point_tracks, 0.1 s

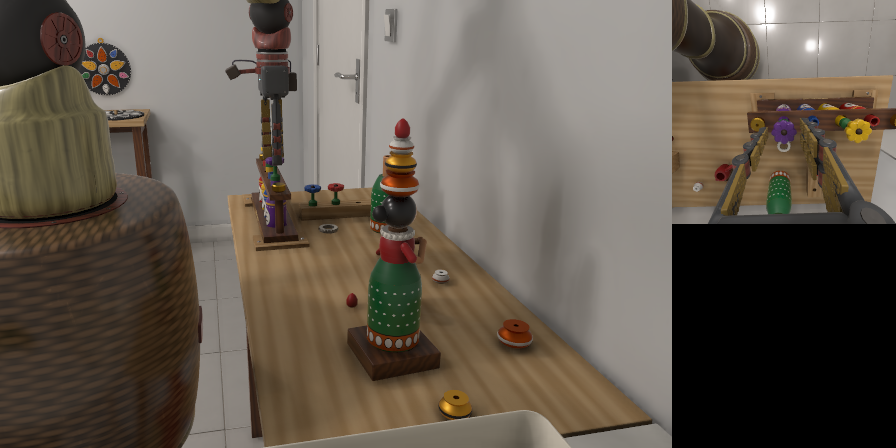R -129 -152 1217, -1 94 34, -23 -33 92, 52. Camera 450, 1 -94 -34
0: (272.3, 93.4, 1.177)
1: (276.3, 155.0, 1.184)
2: (271.8, 147.6, 1.250)

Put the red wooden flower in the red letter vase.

0: (273.4, 79.5, 1.170)
1: (277.4, 141.8, 1.175)
2: (272.7, 134.6, 1.247)
